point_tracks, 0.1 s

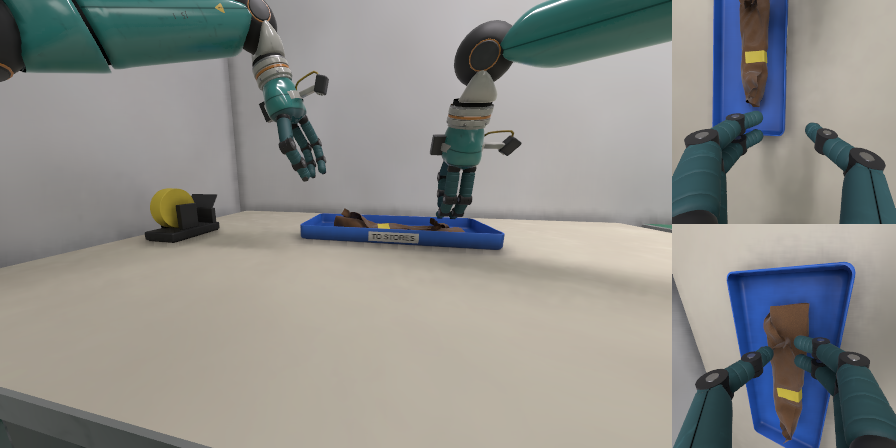R 212 -35 436, 5 82 57, -15 57 -81, 22, tips 0 -20 145, 12 19 147, -12 19 146. L -47 -100 409, 35 91 24, -23 33 -91, 46, tips 0 32 146, 12 -31 147, -12 -31 147. Base. Head -1 12. Camera 122, 0 -98 -20
0: (460.6, 141.8, 0.368)
1: (441.5, 200.0, 0.453)
2: (446.8, 210.9, 0.419)
3: (0.000, -0.020, 0.145)
4: (0.012, 0.019, 0.147)
5: (-0.012, 0.019, 0.146)
10: (282.3, 100.3, 0.380)
11: (302.4, 170.5, 0.379)
12: (314.8, 166.6, 0.439)
13: (0.000, 0.032, 0.146)
14: (0.012, -0.031, 0.147)
15: (-0.012, -0.031, 0.147)
base: (0.000, 0.000, 0.000)
head: (-0.019, 0.202)

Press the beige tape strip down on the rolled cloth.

0: (448.2, 129.4, 0.385)
1: (434.1, 191.8, 0.458)
2: (438.8, 199.4, 0.421)
3: (0.000, -0.021, 0.145)
4: (0.012, 0.019, 0.146)
5: (-0.012, 0.019, 0.147)
10: (282.2, 100.2, 0.380)
11: (302.3, 170.4, 0.379)
12: (314.8, 166.4, 0.440)
13: (0.000, 0.033, 0.146)
14: (0.012, -0.032, 0.146)
15: (-0.012, -0.032, 0.147)
